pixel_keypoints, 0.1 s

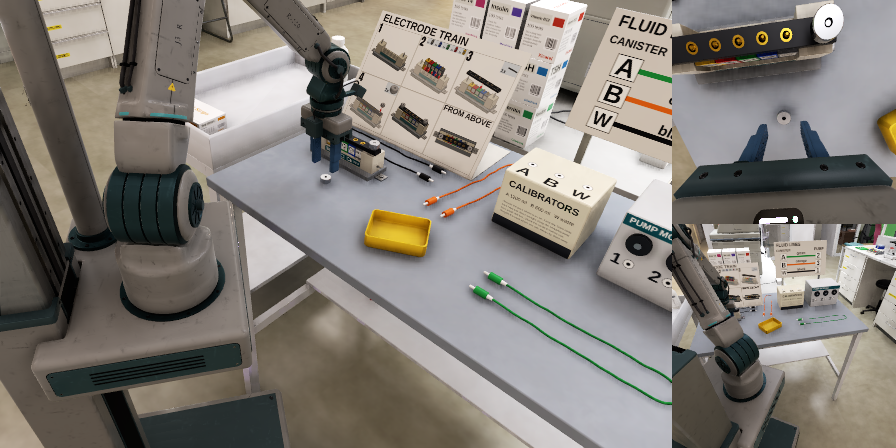R -24 -138 1102, -4 78 62, 70 46 -55, 46. Base. Camera 637, 4 -78 -62

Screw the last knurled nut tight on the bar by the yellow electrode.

R490332502478398501499416501 B500500500
